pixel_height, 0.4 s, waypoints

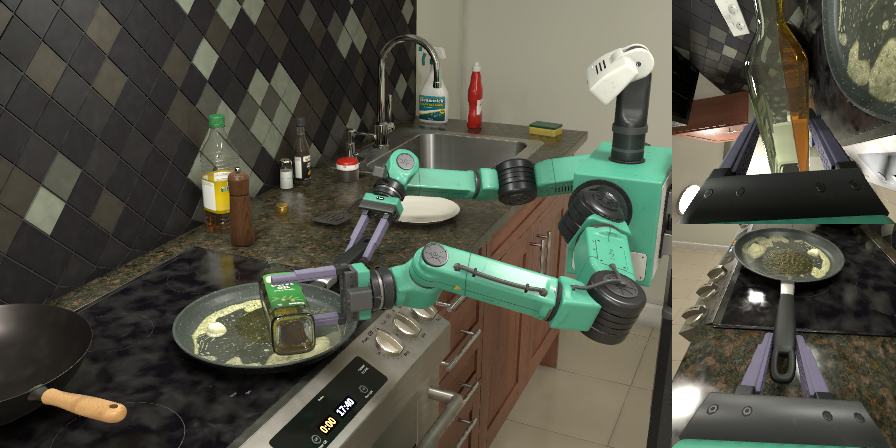R 30 632 1522, -43 58 -69, -85 -1 53, 32. L -98 536 1101, -97 0 -26, 2 100 -7, 62. Camera 670, -1 35 94, 100 3 0

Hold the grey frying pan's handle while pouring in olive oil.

R358252037500499500468 L280307124507500501490
